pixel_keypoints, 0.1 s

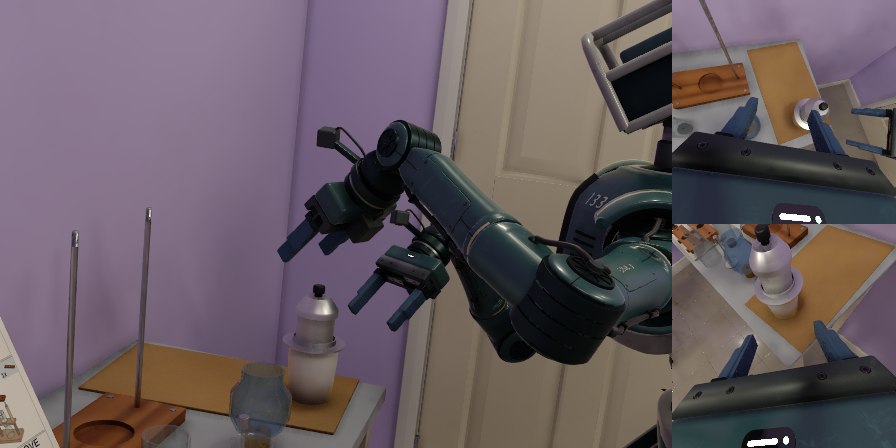R 62 140 1358, -64 67 -37, -65 -21 73, 80. L -36 32 1148, -59 57 57, 65 -9 76, 70. Base. Camera 515, 10 -98 -19

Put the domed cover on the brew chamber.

done
